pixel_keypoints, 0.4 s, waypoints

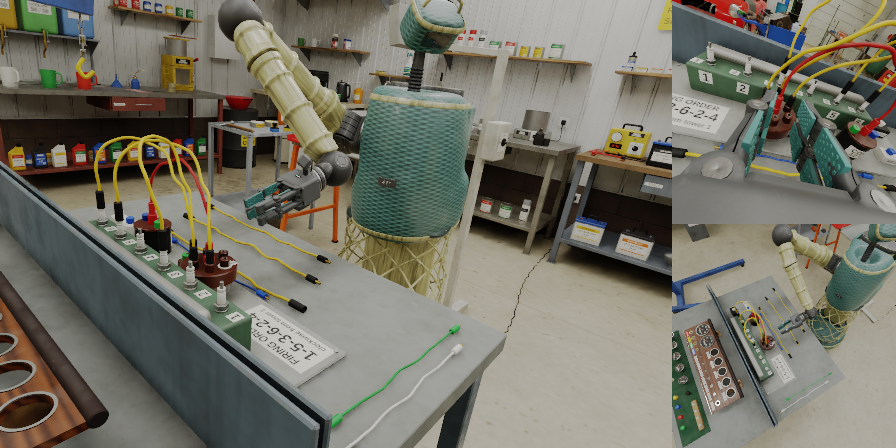R -166 -32 916, -71 45 -55, -70 -36 61, 28. Base. Camera 467, 11 -93 -34

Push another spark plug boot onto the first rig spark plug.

R467416428434485483423468490 B500500500
